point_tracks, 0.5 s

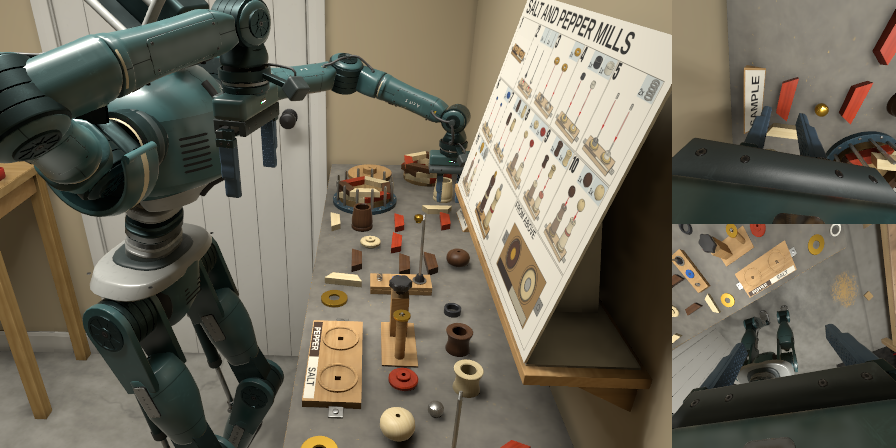R -121 -75 796, 0 89 45, -31 43 -85, 110. L 292 -70 1421, 0 89 45, -99 -5 10, 36. Base. Camera 662, 0 -89 -45
0: (245.2, 89.4, 0.741)
1: (270.0, 157.1, 0.851)
2: (230.8, 188.8, 0.741)
10: (451.5, 152.2, 1.366)
11: (436.3, 195.6, 1.423)
12: (458.0, 196.5, 1.418)
base: (0.000, 0.000, 0.000)

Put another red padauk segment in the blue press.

0: (245.3, 89.6, 0.741)
1: (270.0, 157.2, 0.851)
2: (230.8, 189.0, 0.741)
10: (450.0, 157.9, 1.371)
11: (435.2, 200.8, 1.429)
12: (456.8, 201.6, 1.424)
